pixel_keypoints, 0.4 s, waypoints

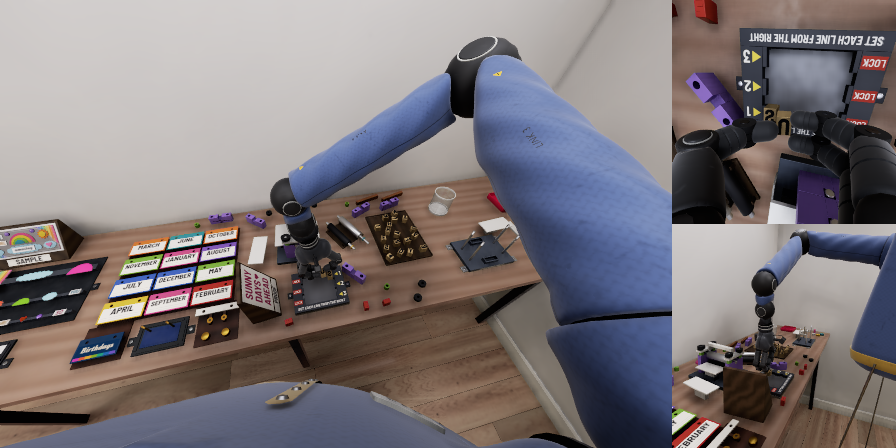R -49 166 791, 16 64 75, -96 27 -2, 11, tips 0 -18 159, 15 16 160, -15 16 160. Base. Camera 761, 0 -67 -74

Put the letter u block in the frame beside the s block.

R478547522489572519483574520t500503498i500497499m500497498 B500500500
